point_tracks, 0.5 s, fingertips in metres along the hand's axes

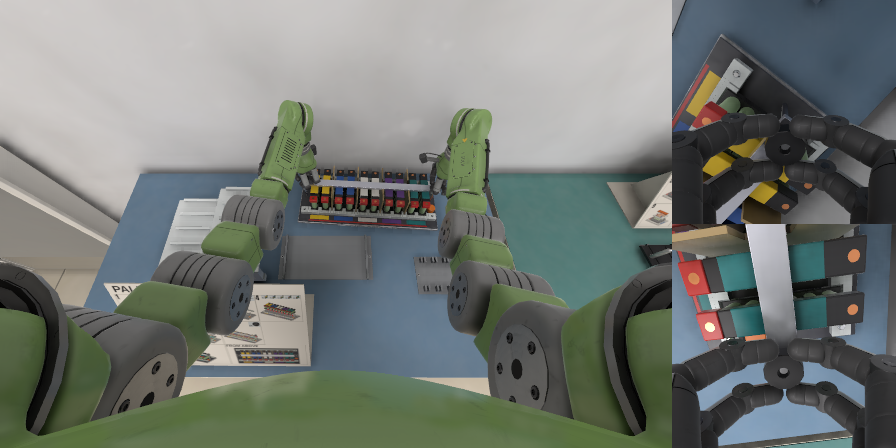R 329 -119 878, 0 48 88, 17 -87 47, 5, tips 19 -11 130, 18 11 131, -18 9 130, -18 -9 130. L -102 -143 892, 0 47 88, -54 -74 39, 6, tips 19 11 130, 18 -11 131, -18 -8 130, -18 9 129. Base. Head 0 62. Camera 822, 0 -47 -88
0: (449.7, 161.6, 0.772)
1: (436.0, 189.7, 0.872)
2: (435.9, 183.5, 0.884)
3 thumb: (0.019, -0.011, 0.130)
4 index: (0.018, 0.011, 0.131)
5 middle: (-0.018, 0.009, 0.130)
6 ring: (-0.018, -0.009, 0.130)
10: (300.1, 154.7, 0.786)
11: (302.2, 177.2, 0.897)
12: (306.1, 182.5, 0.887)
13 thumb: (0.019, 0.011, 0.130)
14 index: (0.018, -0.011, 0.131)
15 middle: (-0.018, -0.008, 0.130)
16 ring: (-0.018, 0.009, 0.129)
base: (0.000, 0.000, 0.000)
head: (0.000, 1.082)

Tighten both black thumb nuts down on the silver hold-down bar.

0: (449.2, 161.6, 0.772)
1: (435.0, 189.0, 0.873)
2: (435.9, 184.2, 0.882)
3 thumb: (0.019, -0.008, 0.128)
4 index: (0.018, 0.006, 0.128)
5 middle: (-0.018, 0.007, 0.130)
6 ring: (-0.018, -0.007, 0.129)
10: (299.4, 154.8, 0.786)
11: (302.0, 177.9, 0.895)
12: (305.1, 182.0, 0.888)
13 thumb: (0.018, 0.010, 0.129)
14 index: (0.018, -0.005, 0.127)
15 middle: (-0.018, -0.005, 0.128)
16 ring: (-0.018, 0.005, 0.127)
head: (0.003, 1.081)
